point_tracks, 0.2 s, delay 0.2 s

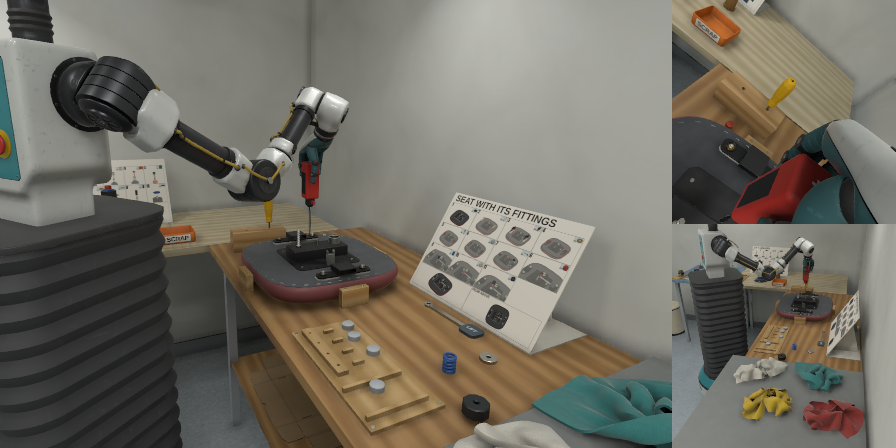R -78 -136 1258, -3 97 25, -50 -23 83, 36, tips 17 21 124, 20 72 125, 4 72 125, -12 67 122, -27 68 109. Base. Camera 473, 2 -97 -26
0: (309.1, 135.4, 1.227)
1: (312.8, 178.2, 1.234)
2: (304.3, 175.5, 1.281)
3: (0.017, 0.021, 0.124)
4: (0.020, 0.072, 0.125)
5: (0.004, 0.072, 0.125)
6: (-0.012, 0.067, 0.122)
7: (-0.027, 0.068, 0.109)
base: (0.000, 0.000, 0.000)

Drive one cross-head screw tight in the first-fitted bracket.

0: (315.4, 139.9, 1.131)
1: (318.7, 185.8, 1.145)
2: (310.6, 183.6, 1.176)
3: (0.018, 0.055, 0.113)
4: (0.020, 0.051, 0.119)
5: (0.005, 0.060, 0.121)
6: (-0.012, 0.063, 0.121)
